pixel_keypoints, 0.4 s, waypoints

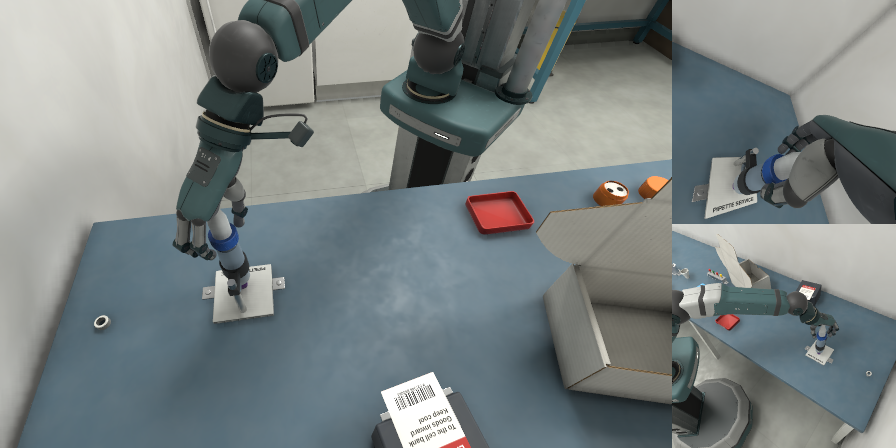R -162 16 518, -4 59 81, -54 66 -51, 48, tips 15 15 124, 22 77 125, 4 77 125. Base. Camera 576, 0 -63 -78

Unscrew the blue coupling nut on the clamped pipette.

R360389615406505480362521526t500502500i500500500m500500500 B500500500
